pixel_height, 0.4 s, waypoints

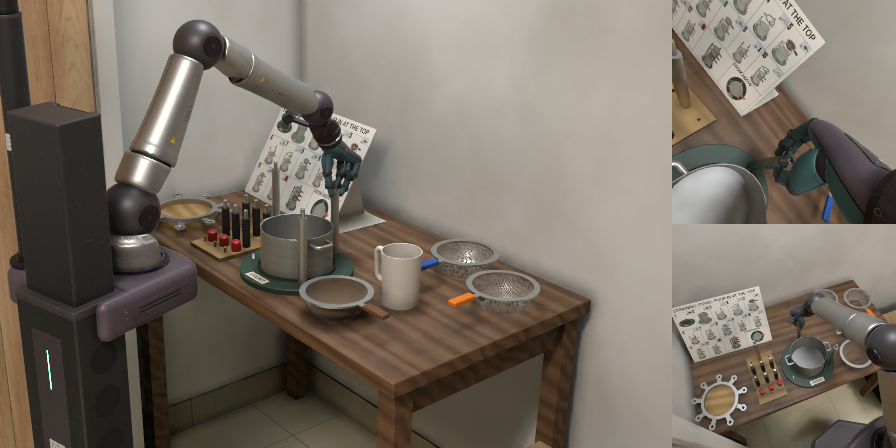R 8 758 2157, -5 99 -13, 59 13 79, 13, tips 14 32 124, 24 60 125, 7 60 125, -10 43 56, -22 42 51. Base. Camera 937, 0 36 93, 100 -1 0

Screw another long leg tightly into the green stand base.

R334190178500613499487t502509498i500494498m500496499r500499501l501499501 B500500500
